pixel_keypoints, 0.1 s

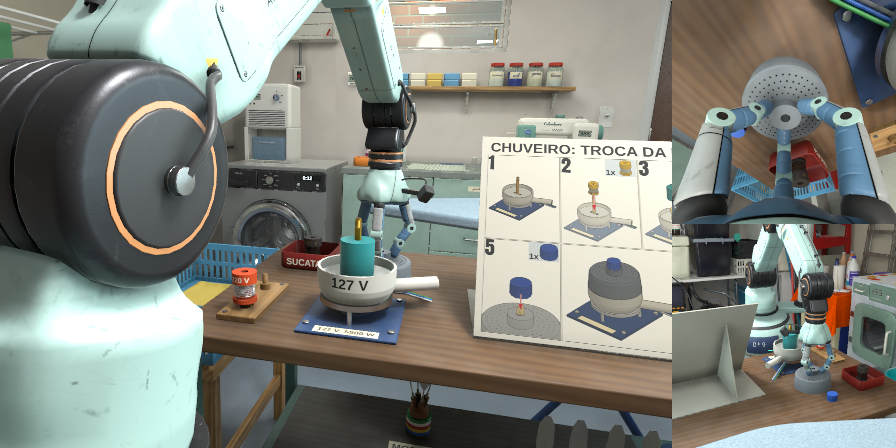R 83 48 836, -2 98 21, -97 3 -24, 32, tips 0 -23 147, 22 13 147, -20 12 147. Base. Camera 1079, 2 -98 -21

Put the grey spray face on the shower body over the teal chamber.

R547438499553536497535537502t500513495i485491493m513492493
